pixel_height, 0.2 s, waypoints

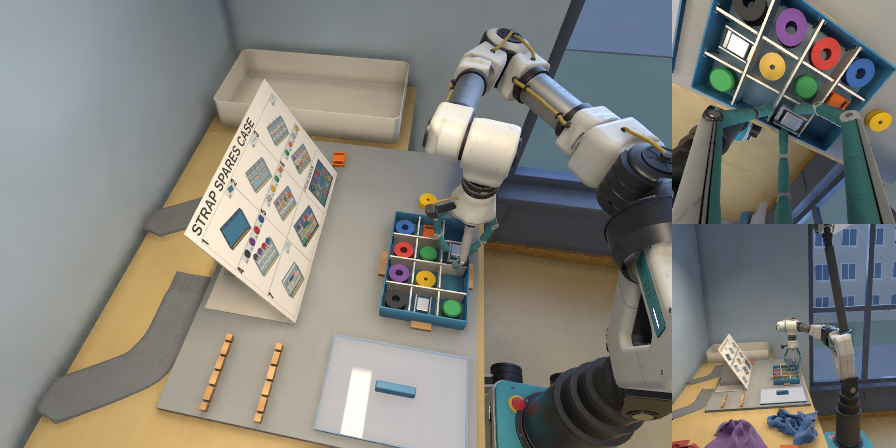R 223 749 500, 0 100 0, 22 0 97, 37, tips 0 -24 199, 22 12 199, -22 12 199. Base. Camera 816, -3 79 61, 100 3 0

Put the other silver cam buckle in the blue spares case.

R456253067500500500507t500497501i503503500m497503500 B500500500
